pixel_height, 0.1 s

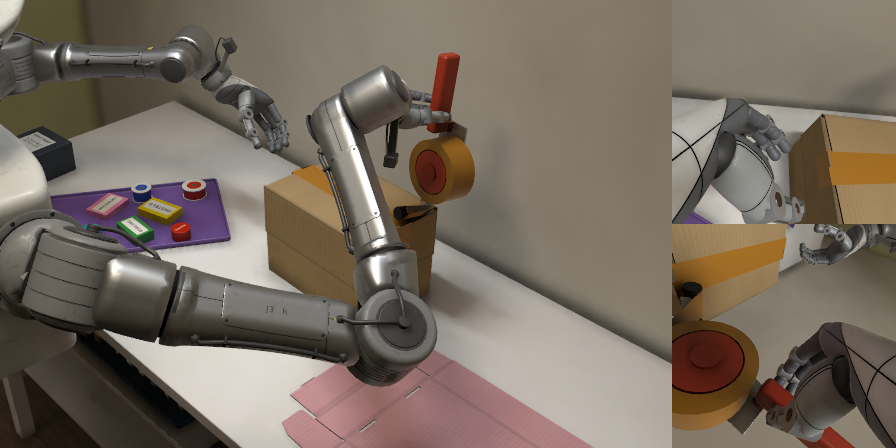R 166 650 1309, 82 33 48, -57 29 77, 18, tips 15 30 135, 25 66 135, 7 62 133, -12 57 130. L -121 821 1538, 37 64 -67, -59 -40 -70, 53, tips 13 -16 134, 25 -86 135, 6 -86 136, -11 -86 132. Base. Camera 1046, 1 55 84, 100 -1 0

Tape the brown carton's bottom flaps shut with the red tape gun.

R458149351506518516487t502531489i498485495m499495498r500498499 L277145215462490515501t500500500r500500500 B500500500
